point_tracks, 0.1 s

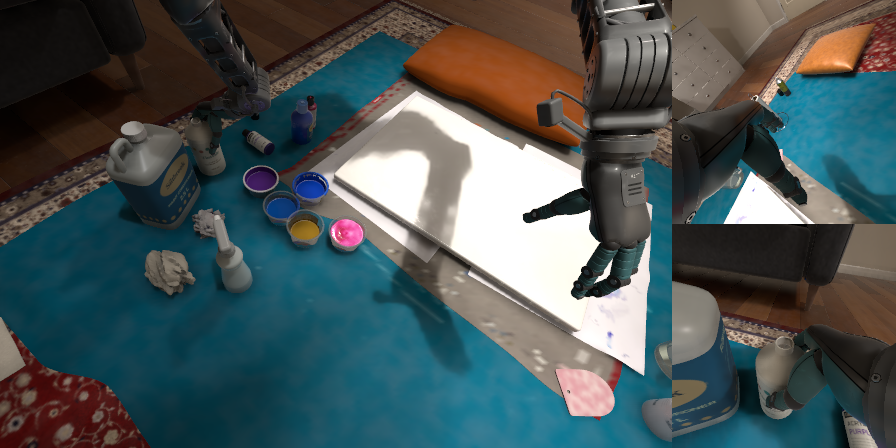R -339 -214 822, -41 72 56, -68 -65 33, 61, tips 17 9 125, 21 86 126, 4 86 126, -12 76 121. L 303 38 438, -11 54 84, -28 -82 50, 96, tips 15 12 123, 21 -106 124, 4 -106 125, -13 -107 122. Base. Camera 711, 11 -54 -83
0: (212.9, 96.4, 0.754)
1: (212.7, 149.1, 0.809)
2: (195.5, 131.4, 0.836)
3: (0.017, 0.009, 0.125)
4: (0.021, 0.086, 0.126)
5: (0.004, 0.086, 0.126)
6: (-0.012, 0.076, 0.121)
10: (632.1, 197.5, 0.338)
11: (530.3, 216.2, 0.467)
12: (582.9, 289.2, 0.410)
13: (0.015, 0.012, 0.123)
14: (0.021, -0.106, 0.124)
15: (0.004, -0.106, 0.125)
16: (-0.013, -0.107, 0.122)
base: (0.000, 0.000, 0.000)

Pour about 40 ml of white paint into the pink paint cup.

0: (212.5, 96.4, 0.755)
1: (210.7, 147.5, 0.812)
2: (196.7, 133.0, 0.834)
3: (0.020, 0.062, 0.107)
4: (0.021, 0.052, 0.118)
5: (0.004, 0.066, 0.121)
6: (-0.012, 0.072, 0.120)
10: (631.2, 197.5, 0.338)
11: (529.6, 216.1, 0.467)
12: (582.0, 289.2, 0.410)
